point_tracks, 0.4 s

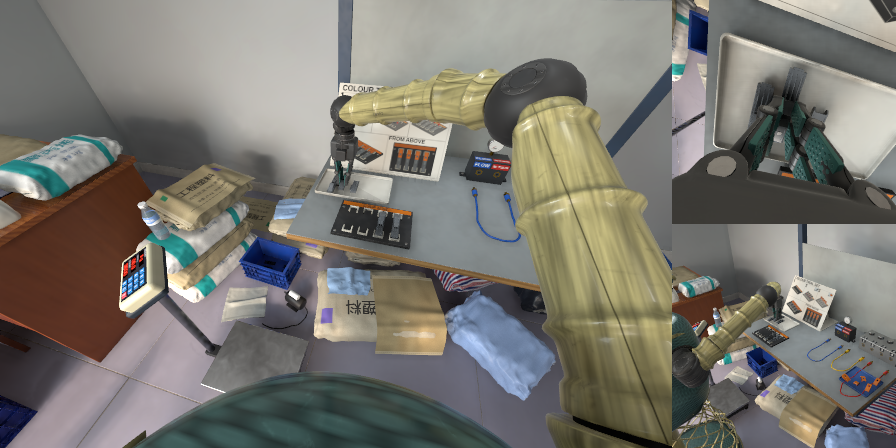R 28 -168 902, 1 70 71, 96 19 -19, 14. Head 13 45. Camera 546, 0 -71 -70
0: (343.3, 145.4, 0.816)
1: (338.1, 175.5, 0.905)
2: (347.3, 177.0, 0.899)
head: (0.232, 0.778)

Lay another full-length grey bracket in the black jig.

0: (343.5, 142.2, 0.808)
1: (340.1, 173.3, 0.895)
2: (345.7, 174.1, 0.891)
